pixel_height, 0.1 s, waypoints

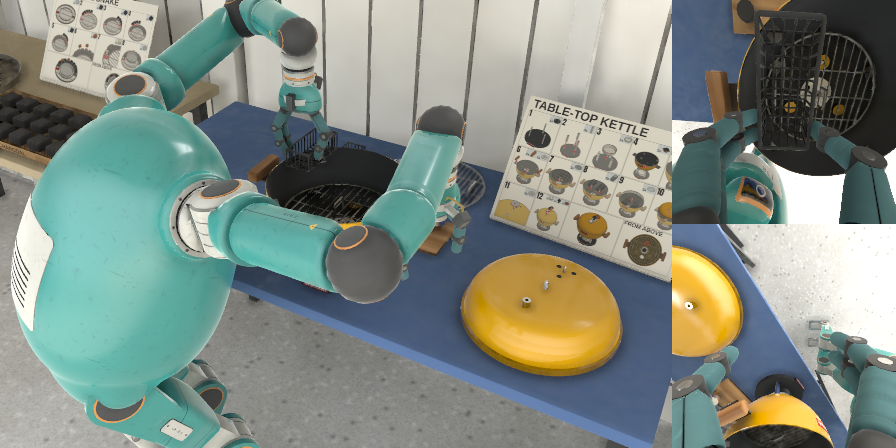R 150 733 962, -1 100 0, -85 -1 -53, 101, tips 0 -60 145, 12 58 147, -12 58 147. L -72 717 1304, 1 100 -1, 88 -1 -48, 51, tips 0 35 146, 12 -33 147, -12 -33 147. Base. Camera 987, 0 57 82, 100 1 0

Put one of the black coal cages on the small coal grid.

R427255253501500501501t500500500i500501500m500501500 L302160252501499500486t500489498i500509499m500509499 B500500500
